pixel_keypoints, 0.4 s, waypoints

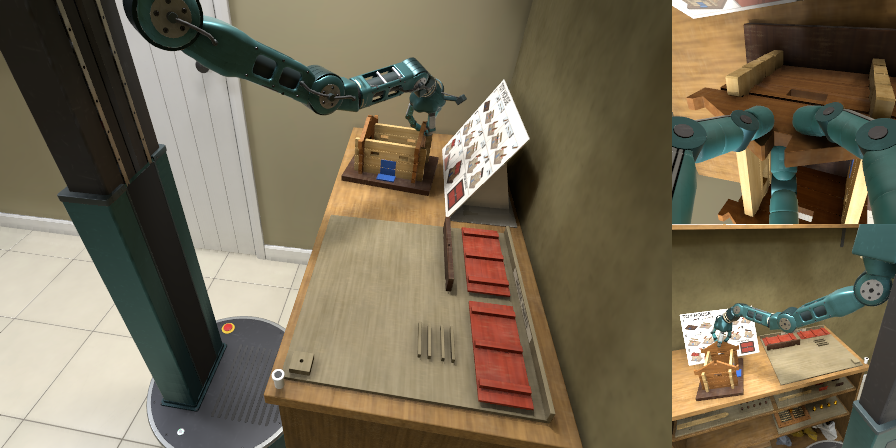R 269 -290 1223, 12 54 83, -73 62 -29, 16, tips 0 -17 152, 14 8 152, -14 8 150. Base. Camera 704, 0 -78 -62

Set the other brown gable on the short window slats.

R590310502590354501584361503i500500500m503499499 B500500500
